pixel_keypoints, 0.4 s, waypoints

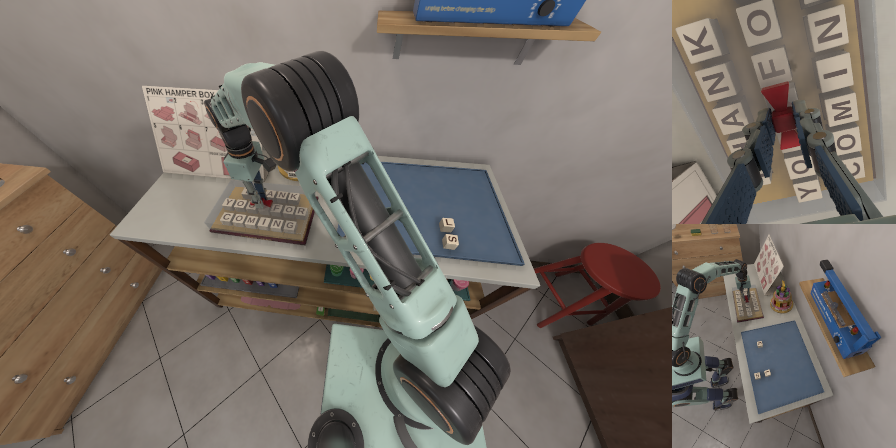R -241 -79 715, -1 58 81, -15 80 -58, 21. Base. Camera 1431, 0 -59 -81

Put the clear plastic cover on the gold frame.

R413413485425453483422464491 B500500500
